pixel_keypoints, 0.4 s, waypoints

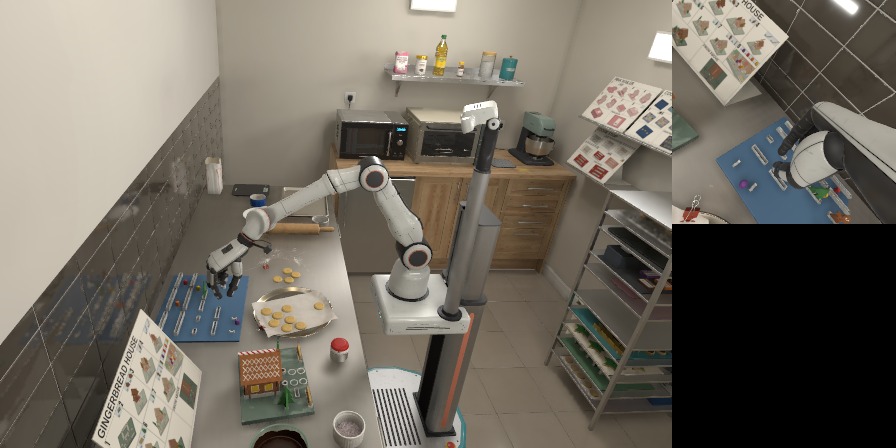R -392 243 1562, -10 90 42, -88 12 -47, 3, tips 21 49 177, 23 85 179, 9 62 105, -14 57 94, -30 56 84. Base. Camera 1100, 6 -89 -46

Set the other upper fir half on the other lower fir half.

R371537571376578569367578573t500500500i500500500m500500500r500500499l500500500 B500500500
